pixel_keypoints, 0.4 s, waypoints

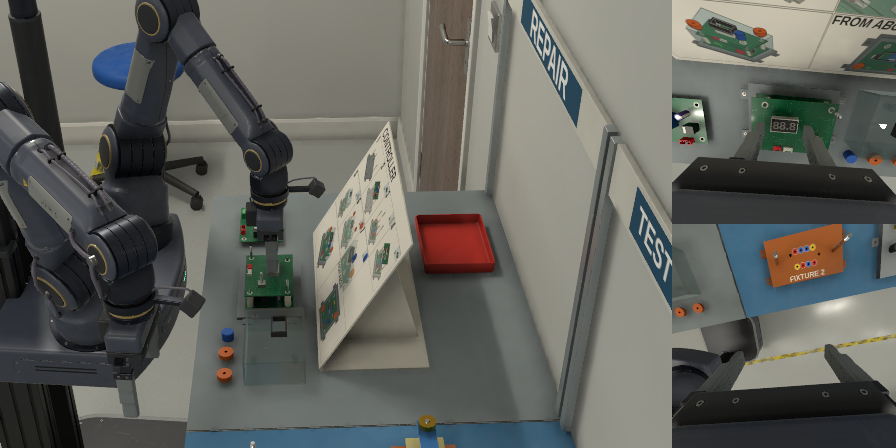R -272 216 1367, 0 83 55, -7 55 -83, 110. L -120 60 1851, 0 83 55, 4 55 -83, 52. Base. Camera 2002, 0 -83 -55

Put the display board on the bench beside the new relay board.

R296628500317683500295777500 L435479506437576506437542505 B500500500
